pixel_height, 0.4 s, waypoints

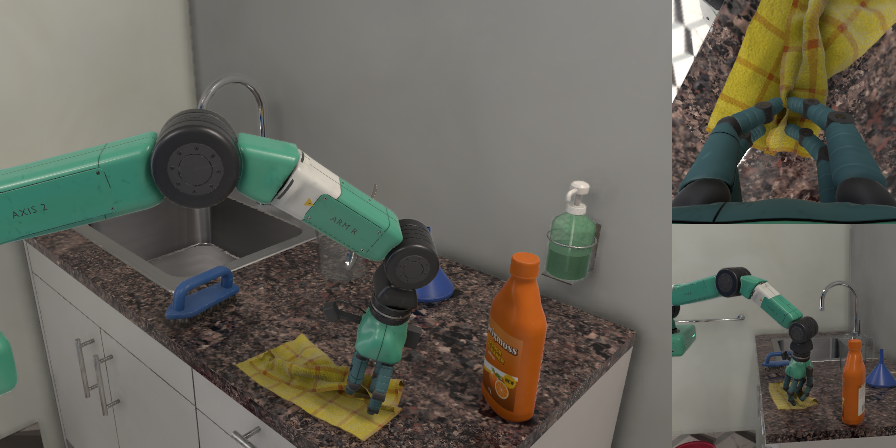R 45 612 799, -21 97 13, 15 -10 98, 0, tips 18 -6 145, 18 10 145, -18 8 146, -18 -32 147. Camera 636, 0 39 92, 100 -1 0

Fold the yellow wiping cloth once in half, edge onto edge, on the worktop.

R362386024496500502500t500508496i500492497m500500500r500500499
